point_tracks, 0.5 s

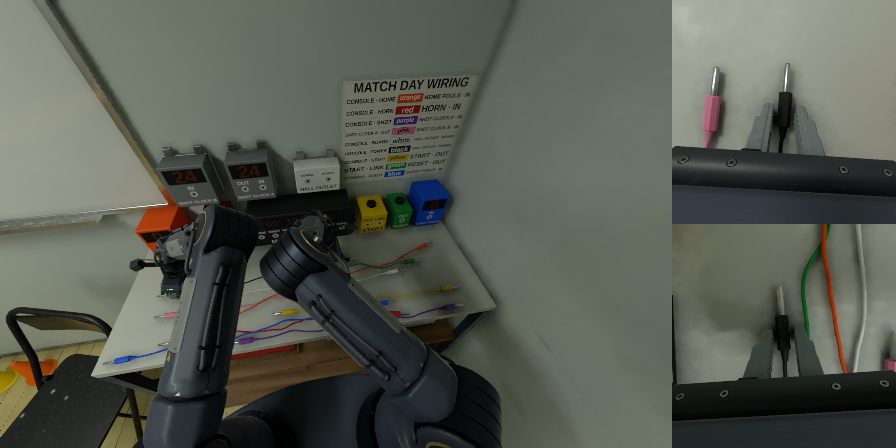R 23 126 859, 41 56 72, 23 70 -67, 21. L -517 216 771, -41 69 59, -22 -71 67, 21. Base. Camera 725, 0 -69 -72
0: (326.8, 241.4, 0.772)
1: (340.0, 253.6, 0.873)
2: (342.9, 263.0, 0.845)
10: (174.2, 268.7, 0.700)
11: (175.1, 284.8, 0.785)
12: (172.0, 296.4, 0.757)
base: (0.000, 0.000, 0.000)

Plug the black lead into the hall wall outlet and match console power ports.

0: (326.8, 241.8, 0.774)
1: (340.7, 256.3, 0.867)
2: (342.1, 260.9, 0.854)
10: (175.0, 269.2, 0.703)
11: (175.1, 288.0, 0.781)
12: (173.6, 293.6, 0.767)
